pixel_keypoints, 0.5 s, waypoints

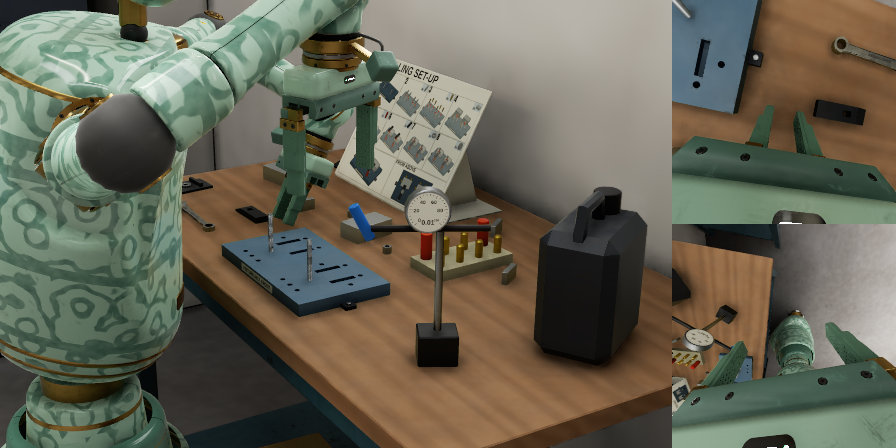R -4 -60 1241, 0 93 36, -63 28 -73, 110. L -91 -16 2000, -37 92 11, -51 -30 81, 29. Base. Camera 716, -1 -94 -35

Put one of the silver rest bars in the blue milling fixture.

R495260500 L477365499446453499459464499 B500500500
